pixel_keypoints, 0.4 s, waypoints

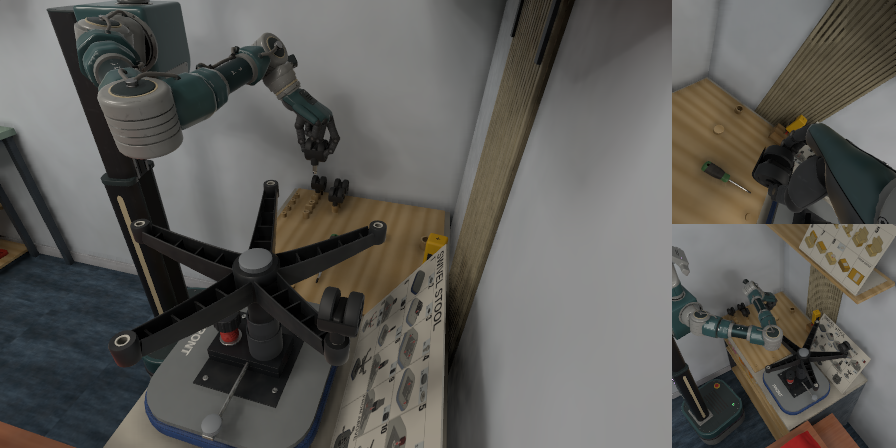R -47 -179 866, -2 82 57, 97 17 -20, 40, tips 15 19 124, 24 73 125, 7 74 125, -10 42 56, -22 41 51. Base. Camera 1429, 2 -82 -57

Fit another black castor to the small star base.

R469302369460386379480391381t505540485i497478494m499479493r500500500l500500500 B500500500
